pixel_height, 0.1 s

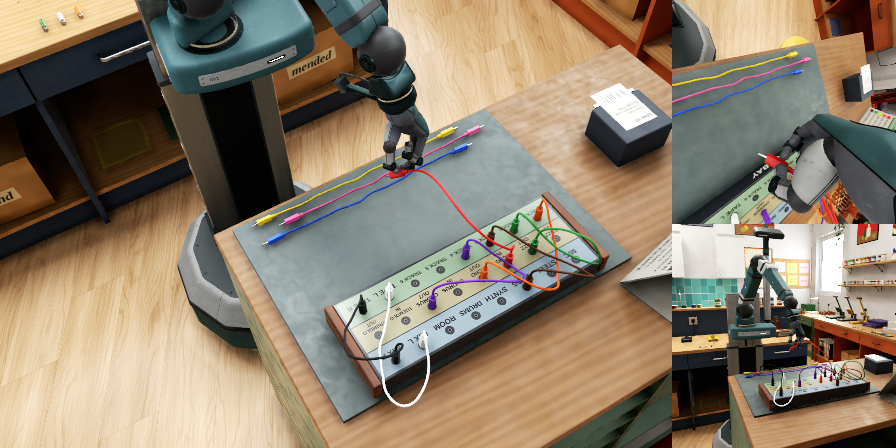R 43 961 785, -19 75 -63, 67 57 47, 2, tips 18 34 106, 20 56 107, 6 45 63. Base. Camera 1147, -6 81 58, 100 7 0

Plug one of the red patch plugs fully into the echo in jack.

R428166187486509466498t500507495i501491495m500499501 B500500500
